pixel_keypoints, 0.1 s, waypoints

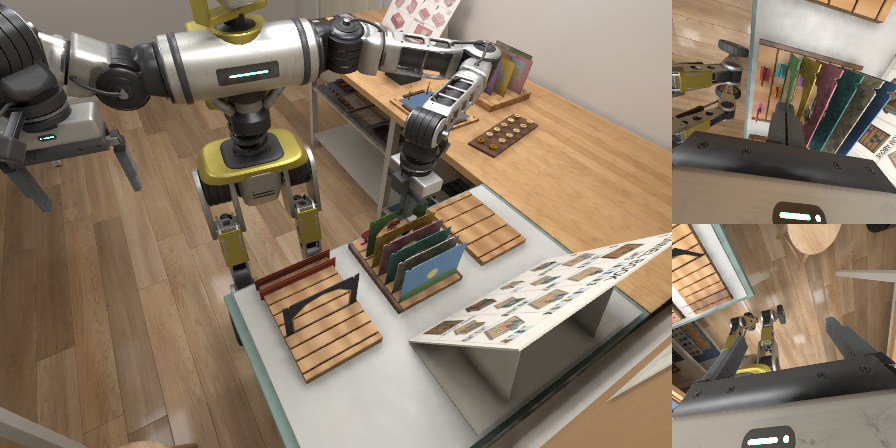R -359 -48 525, -2 68 73, -92 27 -27, 110. L 154 -29 789, -2 68 73, 50 64 -58, 1. Base. Camera 700, 2 -68 -73

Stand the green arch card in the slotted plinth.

R209341502 L577419508570485509566480505 B500500500
